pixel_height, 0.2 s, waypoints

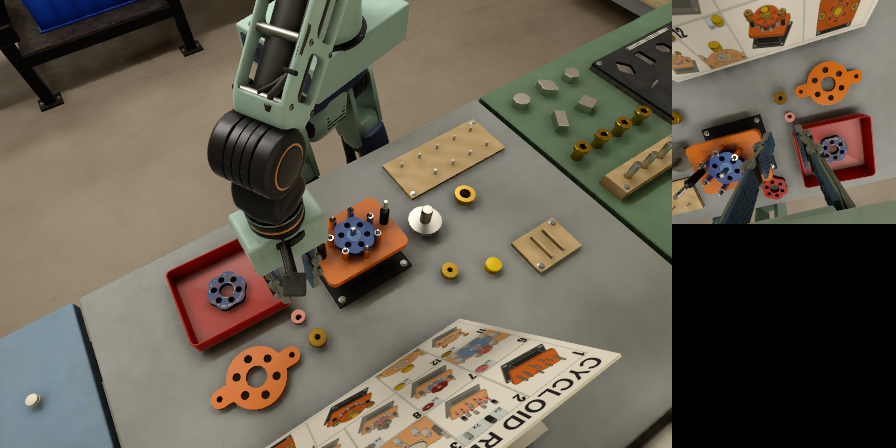R -81 567 256, 0 100 0, -85 0 -52, 35. Base. Camera 682, -3 85 53, 100 4 0

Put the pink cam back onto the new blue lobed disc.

R293298078499500500500
